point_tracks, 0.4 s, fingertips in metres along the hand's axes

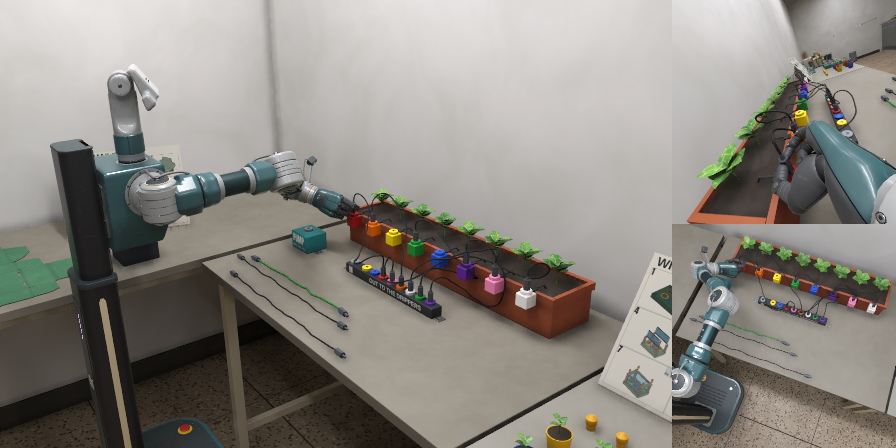R 67 -51 2121, 84 32 44, 40 20 -90, 2, tips 19 35 105, 18 58 107, 7 46 62, -10 43 56, -22 42 50. Base. Camera 836, -4 -93 -35
0: (324.0, 194.4, 2.068)
1: (354.4, 206.5, 2.131)
2: (357.4, 207.7, 2.111)
3 thumb: (0.019, 0.035, 0.105)
4 index: (0.018, 0.058, 0.107)
5 middle: (0.007, 0.046, 0.062)
6 ring: (-0.010, 0.043, 0.056)
7 little: (-0.022, 0.042, 0.050)
base: (0.000, 0.000, 0.000)

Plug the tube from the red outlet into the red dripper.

0: (323.8, 195.6, 2.071)
1: (354.2, 207.9, 2.133)
2: (356.9, 209.0, 2.115)
3 thumb: (0.020, 0.058, 0.090)
4 index: (0.024, 0.035, 0.088)
7 little: (-0.022, 0.042, 0.051)
